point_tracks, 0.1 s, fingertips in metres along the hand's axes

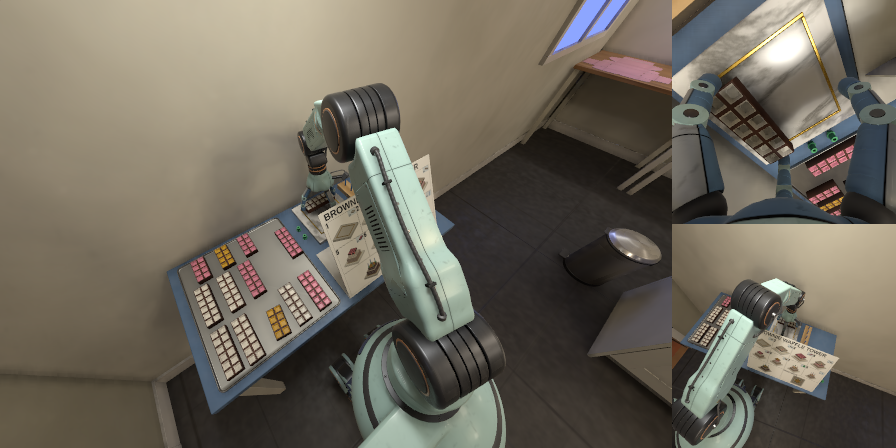R -44 -72 851, 11 71 70, -41 67 -62, 141, tips 0 -81 146, 63 36 147, -70 41 146. Base. Camera 700, 0 -60 -80
0: (318.4, 177.2, 0.767)
1: (332.2, 191.7, 0.901)
2: (313.4, 217.9, 0.801)
3 thumb: (0.000, -0.081, 0.146)
4 index: (0.063, 0.036, 0.147)
5 middle: (-0.070, 0.041, 0.146)
base: (0.000, 0.000, 0.000)

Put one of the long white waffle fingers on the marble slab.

0: (318.4, 177.4, 0.768)
1: (332.0, 192.2, 0.900)
2: (313.7, 217.7, 0.804)
3 thumb: (0.000, -0.079, 0.147)
4 index: (0.062, 0.036, 0.147)
5 middle: (-0.067, 0.038, 0.147)
